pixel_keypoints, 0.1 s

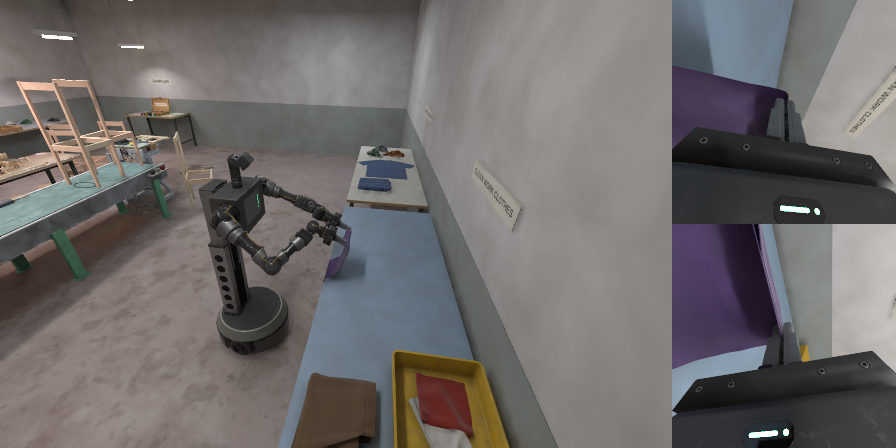R 54 106 1635, 91 41 6, 38 -77 -51, 2. L 79 28 1766, 89 46 -3, 38 -77 -52, 2. Base. Camera 1180, 2 -86 -50

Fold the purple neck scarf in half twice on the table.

R492516502510530501512527504 L498495503514507505514509502 B500500500
